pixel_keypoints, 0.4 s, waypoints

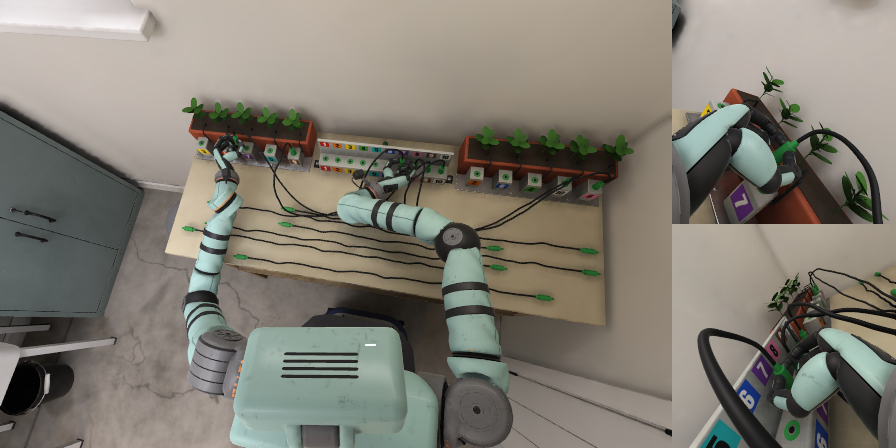R 185 -179 929, 28 -86 43, 96 23 -17, 2, tips 14 28 90, 15 49 91, 5 37 53. L -282 -248 961, 54 -80 26, 83 47 -28, 2, tips 15 -28 90, 15 -48 92, 6 -38 52. Base. Camera 940, -10 -27 -96

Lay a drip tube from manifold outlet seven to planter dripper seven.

R557456508562403506567405508t502512494i503487492m500500500 L375417500403371501399368499t502488495i503513491m500500500
